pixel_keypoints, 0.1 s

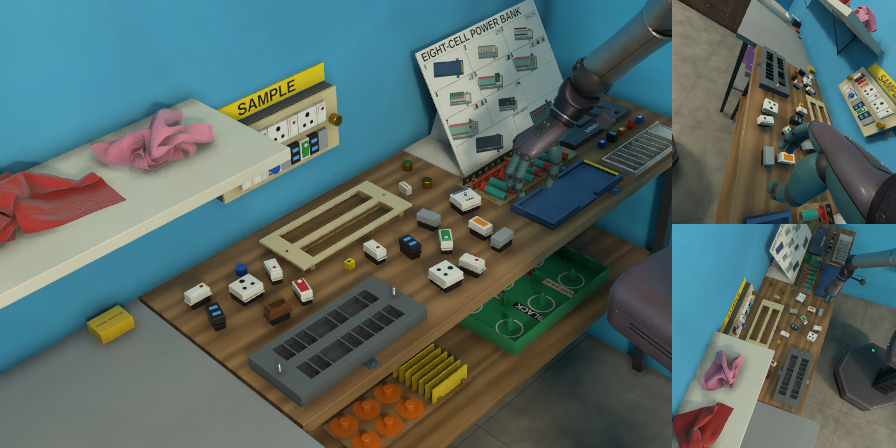R 388 -74 1823, 6 82 57, -95 22 -22, 49, tips 15 16 124, 24 80 125, 6 81 125, -10 40 65, -21 39 59. Base. Camera 1148, -5 -82 -57

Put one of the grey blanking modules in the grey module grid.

R672398516682464522656487508t500495500i500503500m500503500r500500501l501500500
